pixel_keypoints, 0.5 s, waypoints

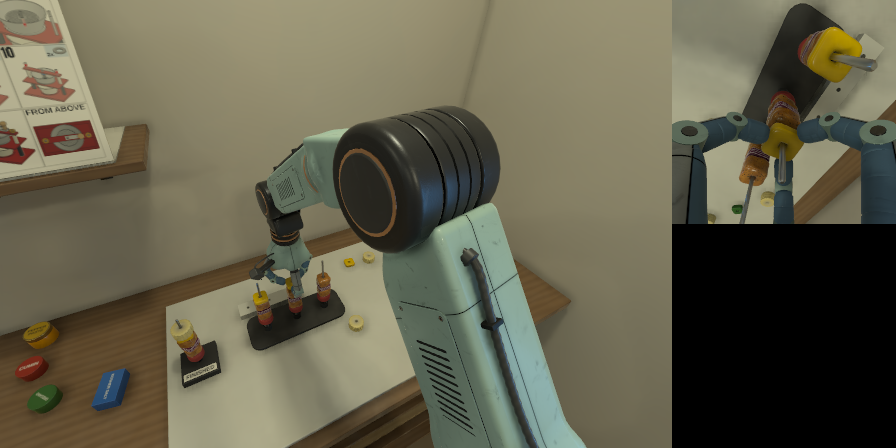R -106 146 696, -1 79 61, -41 -56 72, 30, tips 0 -23 131, 20 10 132, -21 12 132. Base. Camera 695, 0 -79 -61

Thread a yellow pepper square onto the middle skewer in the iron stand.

R452541513459603516454584508t500499500i501500500m499500500 B500500500
